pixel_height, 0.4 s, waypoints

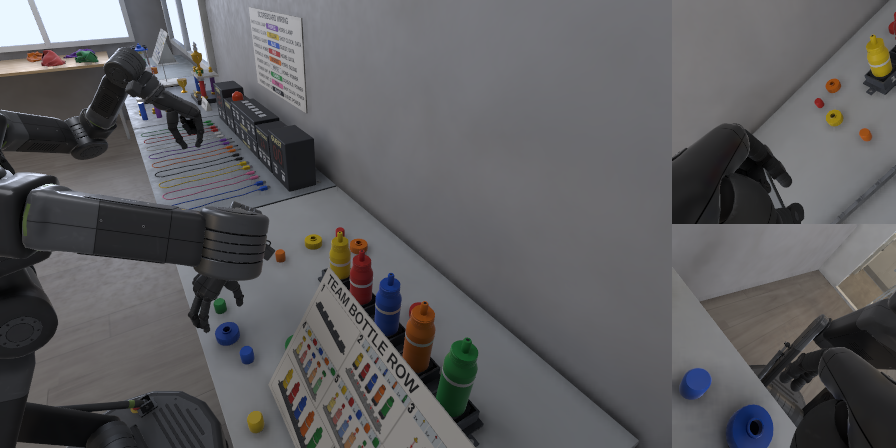R -269 652 615, 0 100 0, -66 0 -76, 80, tips 15 -1 124, 23 95 125, 6 94 125, -10 41 66, -21 39 59. L -391 381 965, 0 100 0, -95 0 -32, 8, tips 15 -30 125, 15 -63 126, 6 -43 75, -10 -40 66, -22 -39 59. Base. Camera 732, -1 56 83, 100 1 0

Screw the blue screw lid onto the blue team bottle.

R221313077500501500499t500500500m500500500r500500499l501500500 L190142351t500500500i501500500m500500499r500500500l500500500 B500500500
